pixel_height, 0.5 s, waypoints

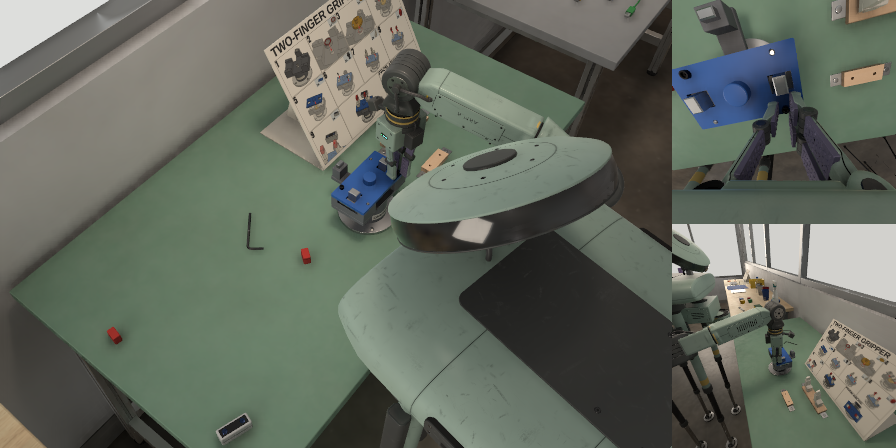R 124 1055 927, 0 100 0, 77 0 63, 13. Base. Camera 1173, 0 80 60, 100 0 0

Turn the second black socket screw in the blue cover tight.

R396167117500609501494 B500500500
